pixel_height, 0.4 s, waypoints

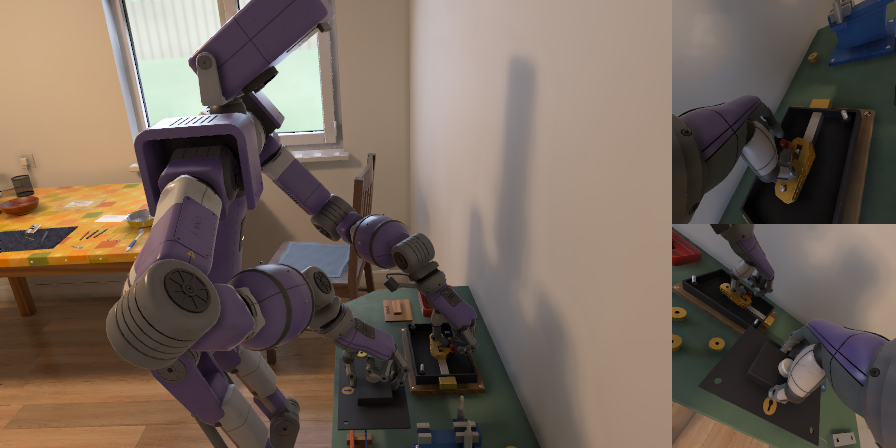R 31 599 702, 0 100 0, 100 0 -2, 55, tips 15 12 124, 24 82 126, 6 82 125, -11 43 56. L 208 651 841, 5 100 0, -72 3 70, 13, tips 18 -26 106, 18 -64 108, 6 -44 71, -10 -40 64. Base. Camera 686, -2 38 92, 100 6 0

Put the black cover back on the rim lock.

R373378089500500500485t505542488i498480497m500478494r500500500 L450330071500500500496t500498500i500500500m500501503r500500501 B500500500
